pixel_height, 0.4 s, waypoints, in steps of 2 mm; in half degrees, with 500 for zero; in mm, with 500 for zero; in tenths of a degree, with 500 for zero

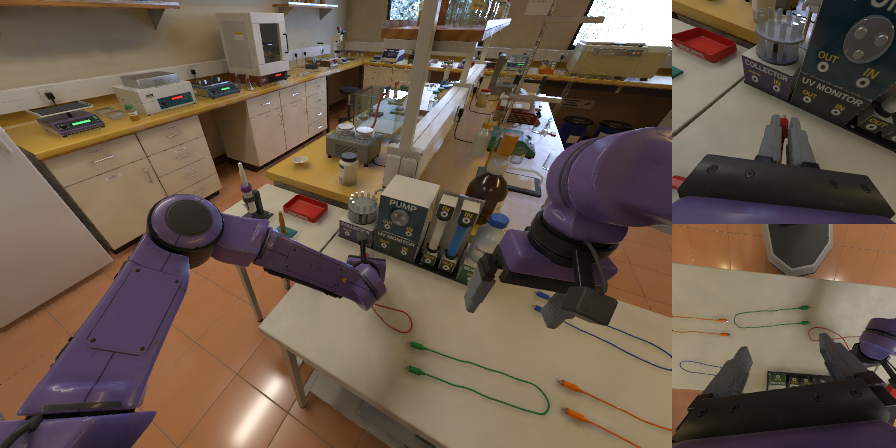R 250 320 198, 0 100 0, -97 0 23, 94. L 89 530 489, 15 50 85, 98 0 -18, 13. Base. Camera 1423, 0 64 77, 100 0 0

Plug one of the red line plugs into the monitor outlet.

R509306552 L377251432499538500487 B500500500
